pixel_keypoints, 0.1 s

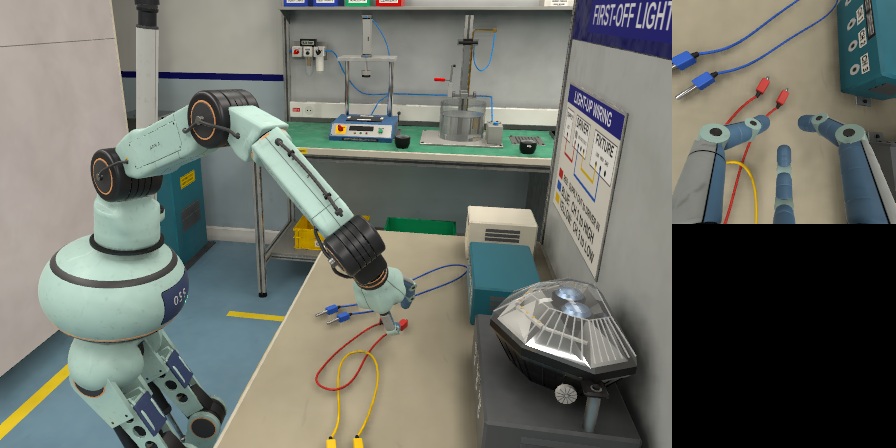R 110 169 1068, 32 54 78, 85 20 -49, 38, tips 0 -27 147, 23 13 146, -23 13 146. Base. Camera 608, 0 -94 -35

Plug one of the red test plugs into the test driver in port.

R539587501542623502572636499t500500500i500500500m500500500 B500500500
